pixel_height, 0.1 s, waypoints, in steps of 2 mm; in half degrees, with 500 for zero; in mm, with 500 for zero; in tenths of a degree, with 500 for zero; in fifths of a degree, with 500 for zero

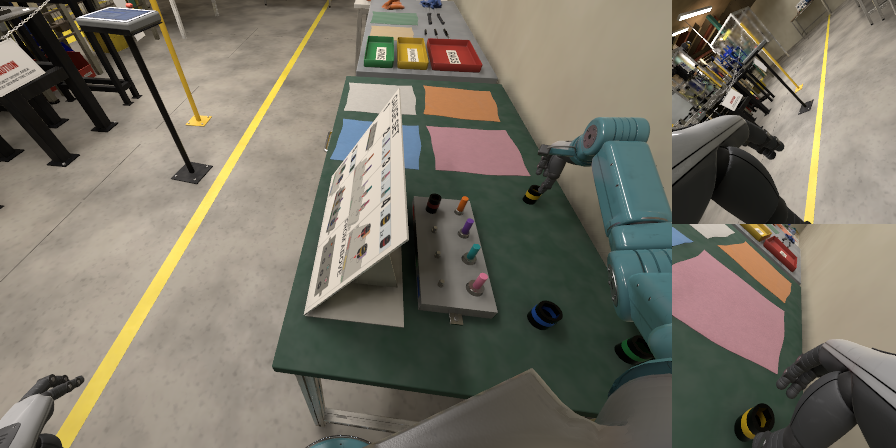R 516 467 556, 3 100 5, 39 -6 92, 52, tips 15 13 124, 21 80 126, 4 80 125. L -407 539 64, -9 98 18, 43 20 -88, 96, tips 15 12 123, 21 -106 124, 4 -106 125. Base. Head -20 49. Camera 1391, 0 75 66, 100 0 0

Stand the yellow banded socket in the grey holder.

R540181457501499500501t500500500i500500500m500500500 L074420426 B500500500 E499500
